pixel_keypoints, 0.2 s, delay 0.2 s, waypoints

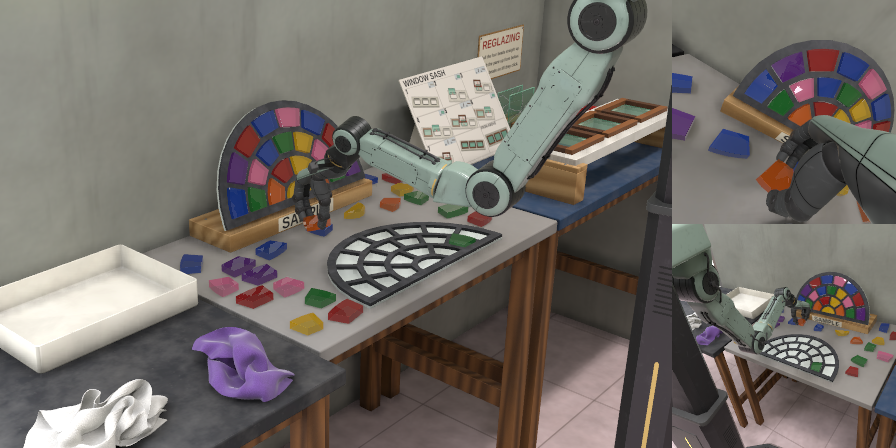R -53 -16 2232, -1 92 39, -58 -32 75, 43, tips 20 24 149, 30 86 150, 8 86 150, -14 51 69. Base. Camera 927, 1 -92 -39

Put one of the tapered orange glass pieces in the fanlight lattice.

R477417500482494502472484497t500514498i499493499m500493498r500500500
